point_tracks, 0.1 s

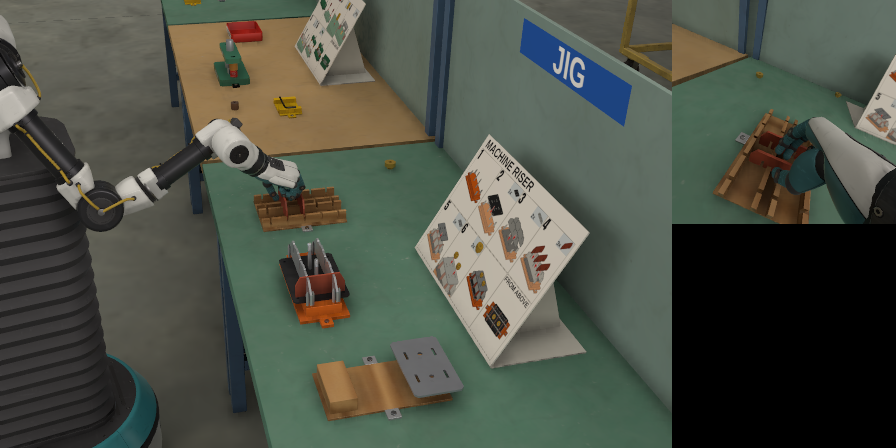R -125 -69 1938, -1 65 76, 97 -18 16, 18, tips 15 30 124, 24 63 126, 6 63 125, -10 40 66, -22 39 59. Base. Camera 960, 1 -87 -50
0: (279.8, 157.8, 1.847)
1: (274.2, 195.2, 1.935)
2: (290.0, 192.3, 1.941)
3: (0.015, 0.030, 0.124)
4: (0.024, 0.063, 0.126)
5: (0.006, 0.063, 0.125)
6: (-0.010, 0.040, 0.066)
7: (-0.022, 0.039, 0.059)
base: (0.000, 0.000, 0.000)

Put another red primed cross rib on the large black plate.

0: (279.7, 157.9, 1.847)
1: (274.1, 195.2, 1.935)
2: (290.0, 192.4, 1.941)
7: (-0.021, 0.039, 0.059)
